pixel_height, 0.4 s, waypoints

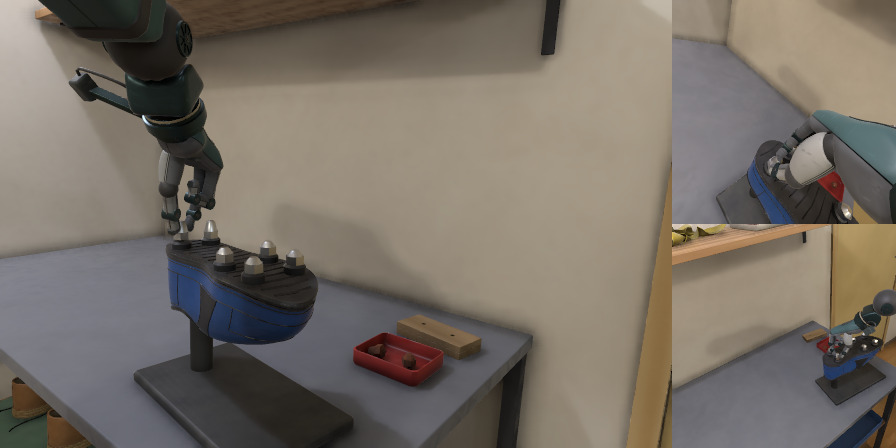R -192 110 595, -21 97 9, 39 0 92, 4, tips 16 33 124, 16 60 125, 6 44 66. Base. Camera 328, 1 17 98, 100 -4 0

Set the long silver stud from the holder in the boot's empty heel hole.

R182219220500498499504t500497500i500503500m501500500 B500500500
